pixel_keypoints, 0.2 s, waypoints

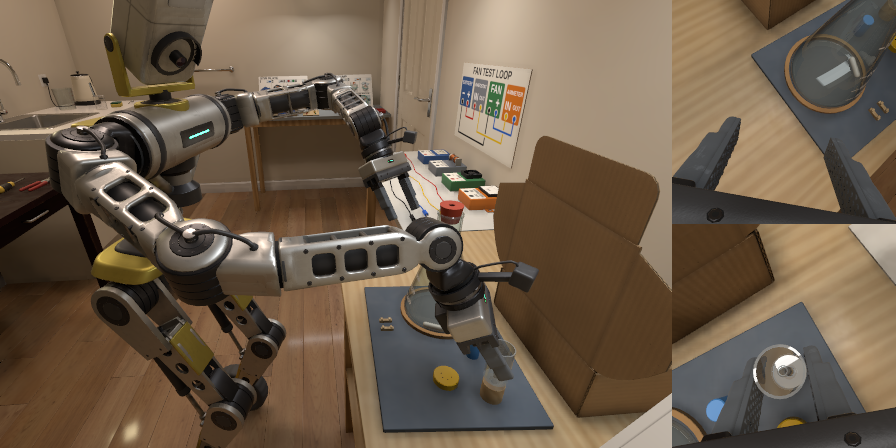R 235 194 508, 54 81 24, -27 43 -86, 33. L 147 -32 783, 40 92 -1, -73 31 -61, 70. Camera 489, -2 -89 -45

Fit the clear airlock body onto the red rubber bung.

R627592487662672482667707493 L543403500
